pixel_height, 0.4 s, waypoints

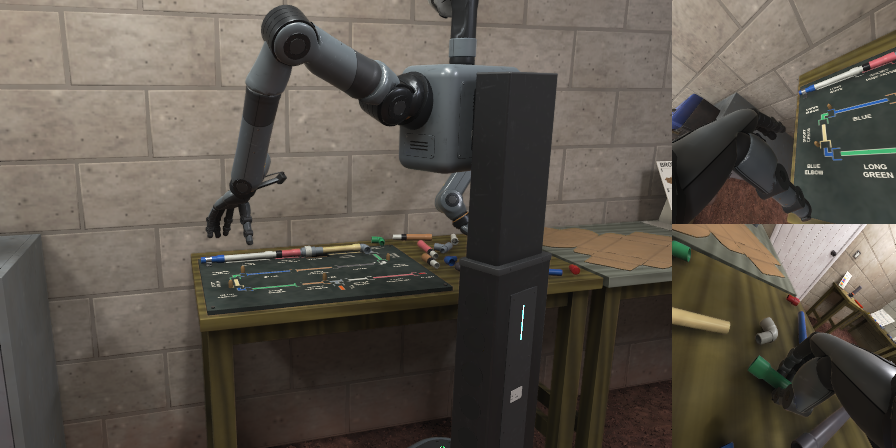R 456 526 1713, 0 100 0, 92 0 -38, 13, tips 17 30 123, 25 60 125, 6 59 124, -13 41 62. L -257 363 1412, -1 100 0, 72 0 -69, 96, tips 17 13 122, 29 -106 123, 6 -107 125, -18 -107 121. Base. Camera 543, 0 23 97, 100 0 0

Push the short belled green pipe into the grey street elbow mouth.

R474249062500513500487t504530487i499483494m500485493r500501496 L234235180 B500500500
